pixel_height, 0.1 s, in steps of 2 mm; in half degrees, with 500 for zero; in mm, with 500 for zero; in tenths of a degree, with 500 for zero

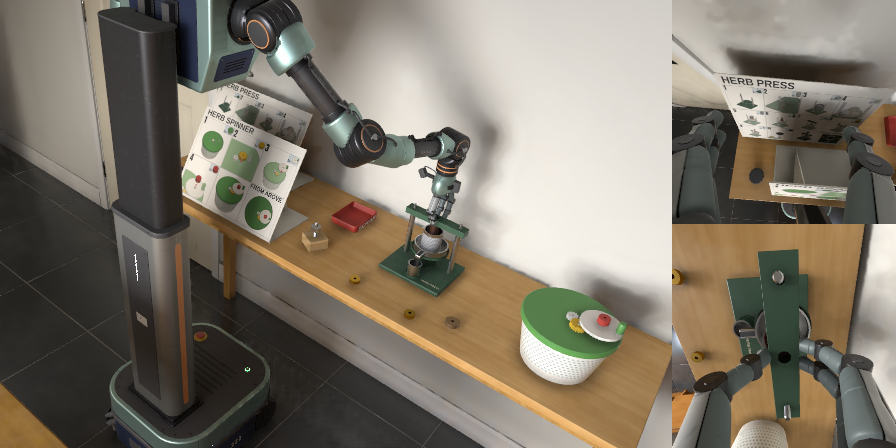R 381 908 1438, 2 100 0, 61 -2 79, 26, tips 0 -21 145, 12 22 146, -12 22 146. L -270 700 1923, 28 87 41, 82 0 -57, 126, tips 0 75 145, 12 -74 147, -12 -74 147. Base. Camera 1862, 6 55 83, 100 -10 0

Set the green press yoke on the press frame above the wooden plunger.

R436216479500500500485t500523490i500482493m500481493 L231065581500500500500 B500500500
